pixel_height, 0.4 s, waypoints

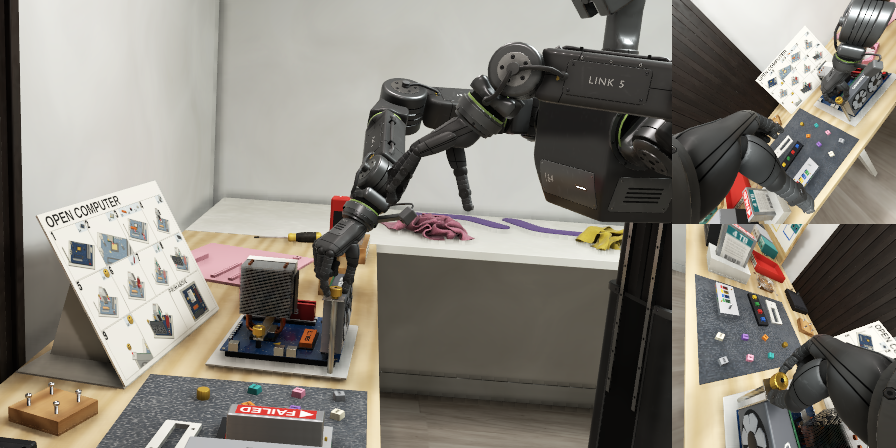R 23 355 1200, 0 100 0, -78 0 -62, 14, tips 12 21 105, 13 58 106, 6 38 58, -8 34 53, -18 34 47. L 139 162 998, 0 100 0, 95 0 -30, 81, tips 13 10 103, 18 -89 104, 3 -90 105, -11 -90 102, -24 -88 86. Base. Camera 513, 1 20 98, 100 -6 0

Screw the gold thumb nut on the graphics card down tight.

R335288158500501501486t489510499i511490499m500500499r500500499l500500500 L430199350500499500500 B500500500
